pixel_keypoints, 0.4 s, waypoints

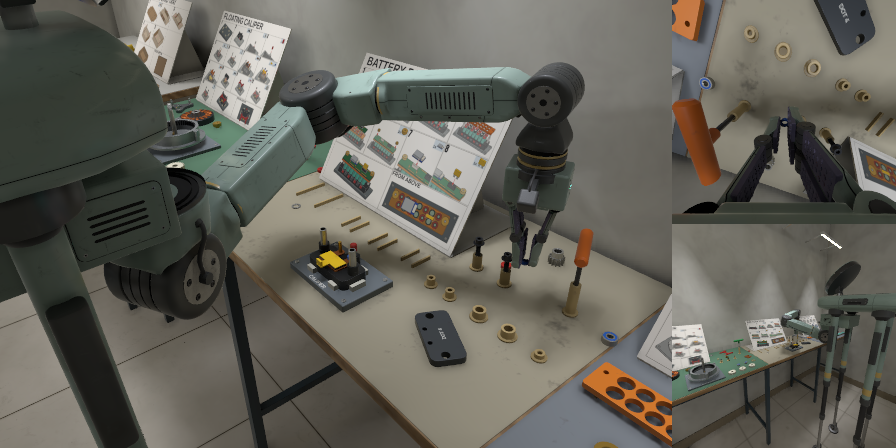R 289 44 827, 5 85 52, -88 -20 43, 9. Base. Camera 572, -5 -85 -52

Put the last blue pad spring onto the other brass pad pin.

R628383512630495510616488511 B500500500
